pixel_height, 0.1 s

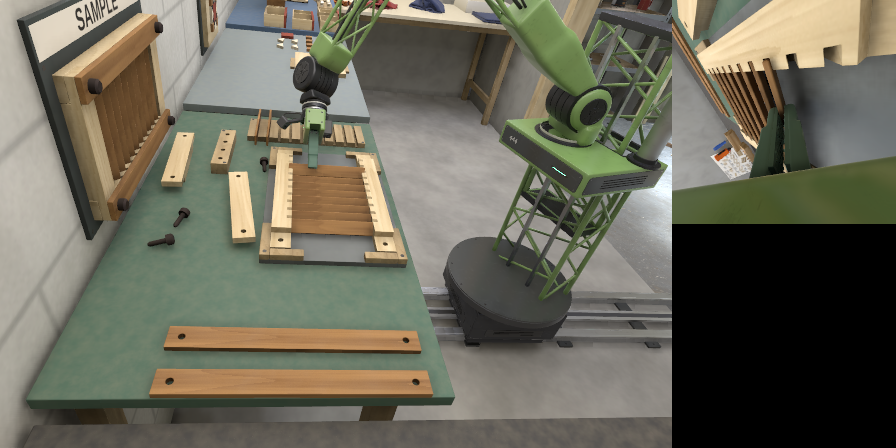R -2 530 910, 5 70 -71, -5 71 70, 5. Base. Camera 564, 6 60 80, 99 -11 0

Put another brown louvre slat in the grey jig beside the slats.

R311175027500500500495
